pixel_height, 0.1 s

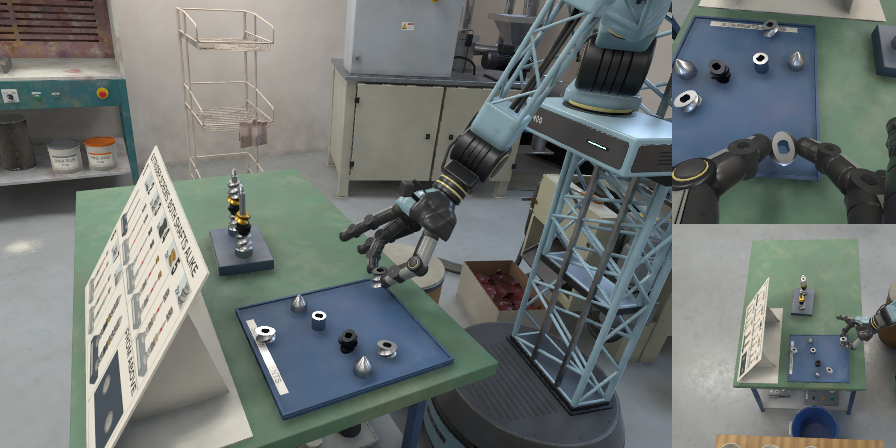R 116 467 734, -59 75 -30, -45 -1 89, 23, tips 0 -25 176, 30 108 170, 0 22 178, -30 108 170. Camera 532, 3 46 89, 100 -6 0

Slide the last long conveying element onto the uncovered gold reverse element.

R371249098500488500485t500508497i500498501m500487496r500494504
